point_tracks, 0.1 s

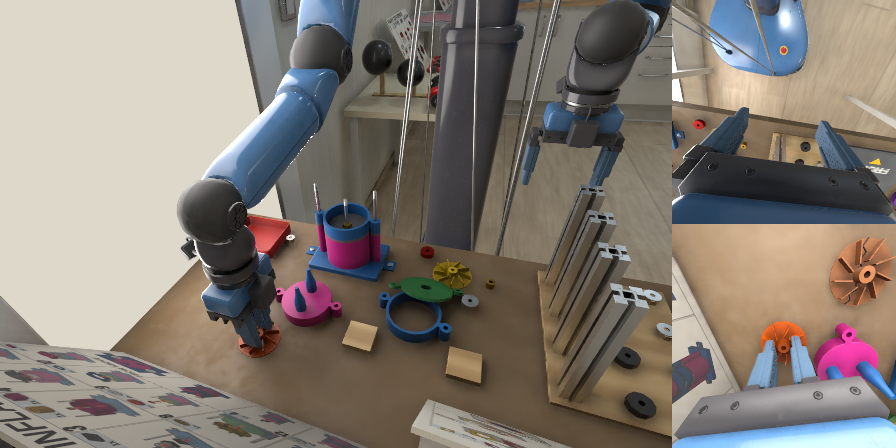R -121 162 533, 9 79 60, 36 -59 72, 22. L 386 -78 597, 8 80 60, 93 15 -33, 94. Base. Camera 462, -8 -80 -60
0: (235.5, 273.4, 0.461)
1: (248.5, 340.1, 0.517)
2: (263.1, 317.7, 0.548)
10: (583.0, 108.5, 0.525)
11: (598.1, 181.4, 0.578)
12: (522.2, 174.2, 0.616)
base: (0.000, 0.000, 0.000)

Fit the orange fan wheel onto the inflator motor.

0: (235.6, 273.4, 0.461)
1: (250.7, 336.9, 0.522)
2: (261.4, 320.5, 0.544)
